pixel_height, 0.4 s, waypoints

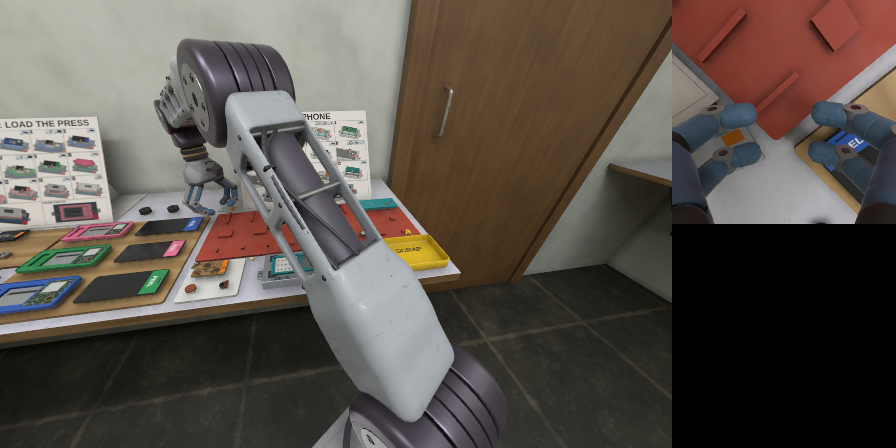R -344 333 568, 13 99 -8, -52 -1 -86, 41, tips 18 -28 131, 18 28 130, -18 28 130, -18 -28 130. Base. Head -41 34. Camera 368, 0 56 83, 100 0 0

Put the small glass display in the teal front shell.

R227204016499452497499i500500500m500500500r500500500 B500500500
